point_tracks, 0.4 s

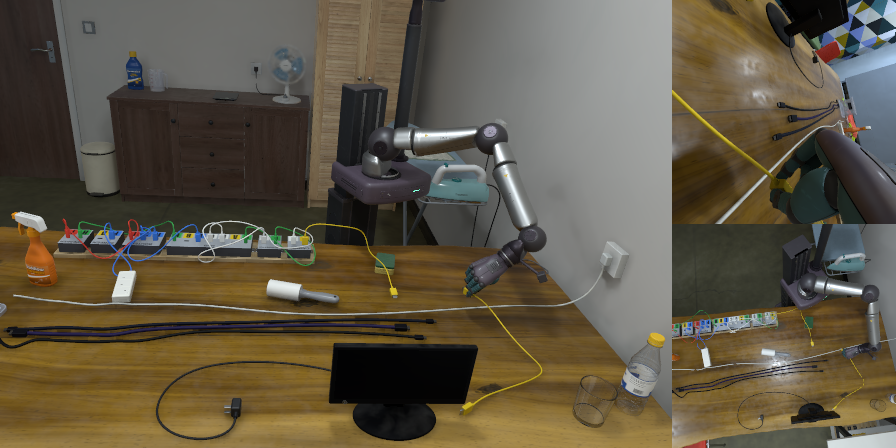R 405 206 1523, -35 62 70, -78 21 -58, 1, tips 15 35 124, 16 56 126, 6 45 62, -10 43 56, -22 42 51. Base. Camera 1647, 7 -90 -43
0: (493.3, 269.6, 1.439)
1: (472.5, 290.9, 1.529)
2: (468.1, 292.9, 1.517)
3: (0.015, 0.035, 0.124)
4: (0.016, 0.056, 0.126)
5: (0.006, 0.045, 0.062)
6: (-0.010, 0.043, 0.056)
7: (-0.022, 0.042, 0.051)
base: (0.000, 0.000, 0.000)

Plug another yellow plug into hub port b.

0: (488.2, 284.1, 1.477)
1: (468.9, 303.5, 1.569)
2: (464.5, 305.3, 1.558)
3: (0.017, 0.053, 0.117)
4: (0.019, 0.038, 0.117)
